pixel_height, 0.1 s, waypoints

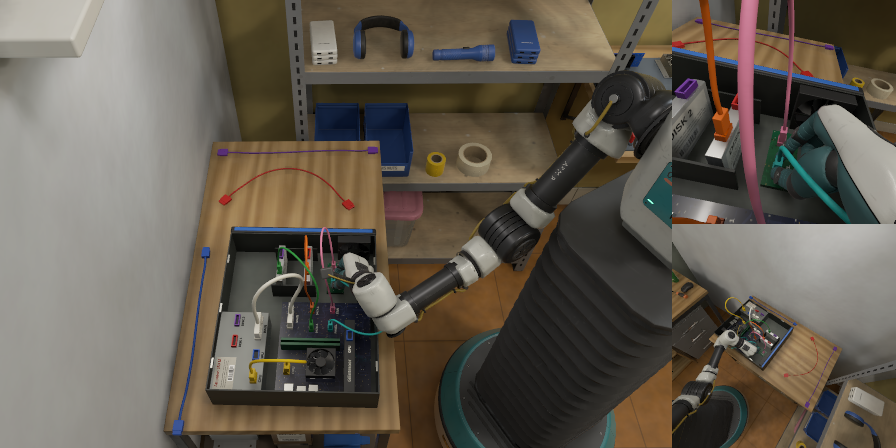R -4 1175 697, -44 89 12, 18 -4 98, 0, tips 14 37 124, 16 57 126, 7 45 63, -10 43 56, -22 42 51. Base. Camera 1215, 0 81 59, 100 0 0

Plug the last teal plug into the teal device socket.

R335282027500500499500t505536481i507464479m500500500r500501500l501499501 B500499500
